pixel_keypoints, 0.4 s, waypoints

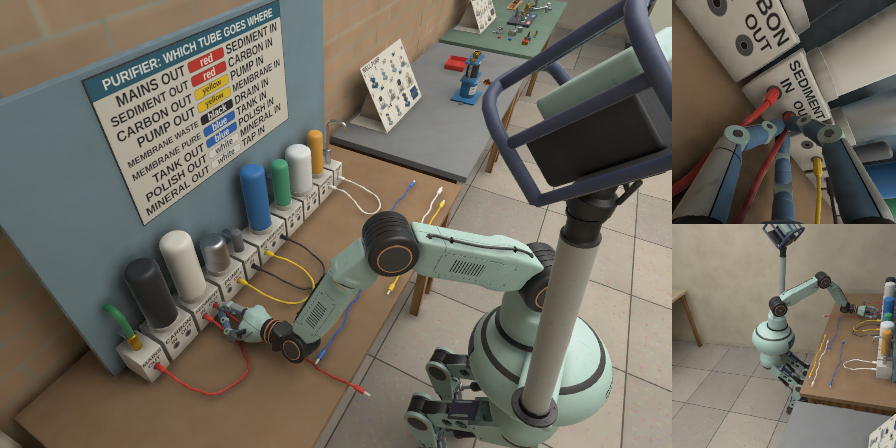R -298 234 1108, -85 -19 48, 35 -90 25, 4, tips 0 -8 146, 10 5 148, -9 3 146. Base. Camera 1766, 0 -73 -68

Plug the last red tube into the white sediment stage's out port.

R420649503386631503388624502t500510497i488499495m515502497 B500500500
